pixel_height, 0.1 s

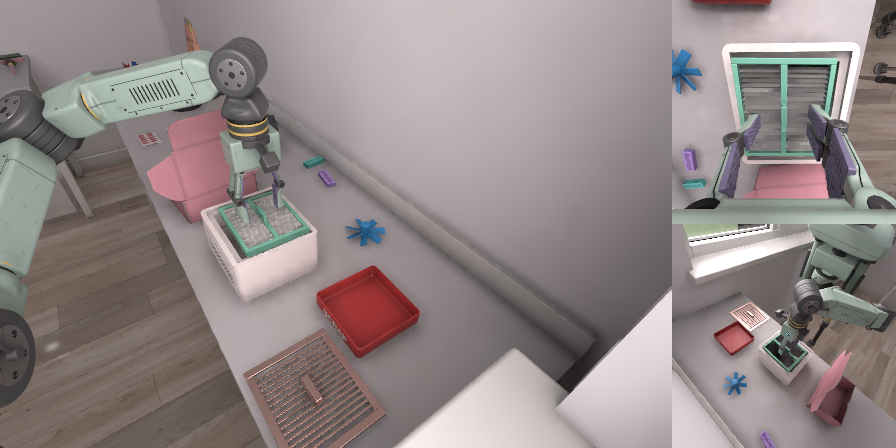R -136 401 530, 0 100 0, -83 0 -55, 60. Camera 534, 1 64 77, 100 -2 0

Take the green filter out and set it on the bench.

R260207124500500500463
